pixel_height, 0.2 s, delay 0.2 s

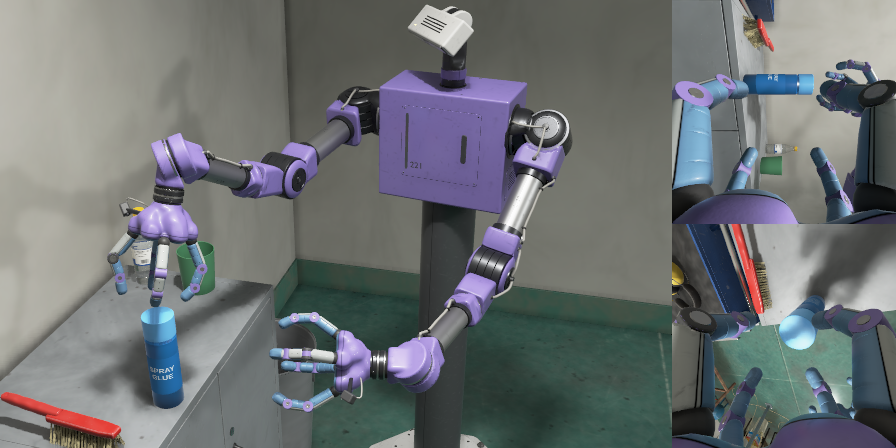R -379 811 1368, -19 93 -31, 95 26 20, 105, tips 0 -62 179, 62 0 179, 0 62 179, -62 0 179. L -123 963 1334, -99 0 10, -7 -71 -70, 130, tips 0 75 179, 74 0 179, 0 -74 179, -74 0 179. Camera 1089, -1 44 90, 100 2 0

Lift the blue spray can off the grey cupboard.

R156298256500500500490t500505500i495500500m500495500r505500500 L283359126500500500501t500500500i500500500m500500500r500500500
